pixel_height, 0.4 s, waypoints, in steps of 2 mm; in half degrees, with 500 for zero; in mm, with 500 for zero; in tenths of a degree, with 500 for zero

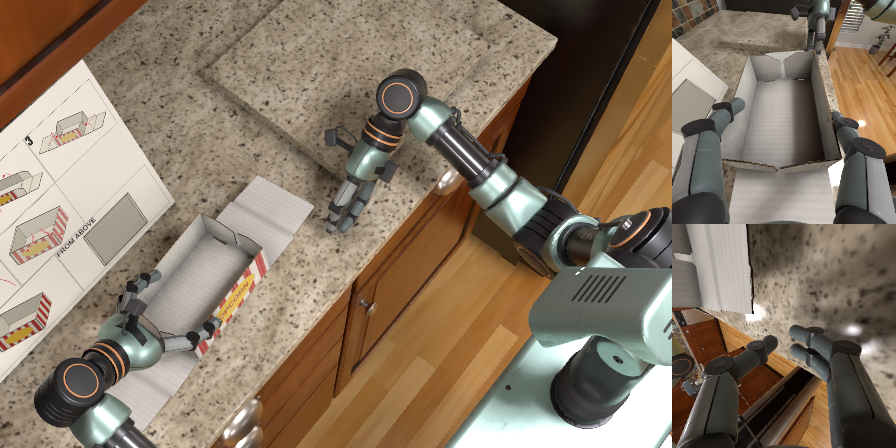R 88 1466 767, -38 74 -56, 42 67 61, 12, tips 0 -16 145, 12 14 147, -12 14 146. L -146 1386 585, 49 47 73, 83 0 -56, 105, tips 0 59 149, 12 -52 151, -12 -74 146. Base. Camera 2425, 5 89 46, 100 -6 0

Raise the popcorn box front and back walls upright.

R336221479500500500501t500501500i500500500m500501500 L176303520501500499480t500479498i500509498m500528504 B501500500
